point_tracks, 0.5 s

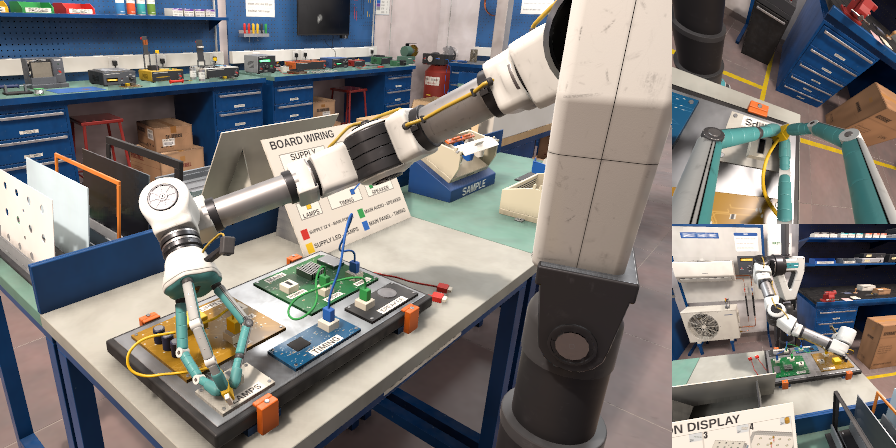R -150 213 697, 38 82 -42, -84 12 -54, 10, tips 0 -12 199, 9 5 198, -10 7 199. Base. Camera 1377, 2 -93 -37
0: (198.5, 302.9, 0.747)
1: (233.5, 379.2, 0.705)
2: (212.2, 385.5, 0.689)
3: (0.000, -0.012, 0.199)
4: (0.009, 0.005, 0.198)
5: (-0.010, 0.007, 0.199)
base: (0.000, 0.000, 0.000)

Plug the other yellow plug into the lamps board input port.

0: (197.5, 295.1, 0.743)
1: (229.3, 372.4, 0.698)
2: (215.0, 376.5, 0.687)
3: (0.000, -0.007, 0.197)
4: (0.004, 0.002, 0.196)
5: (-0.003, 0.002, 0.197)
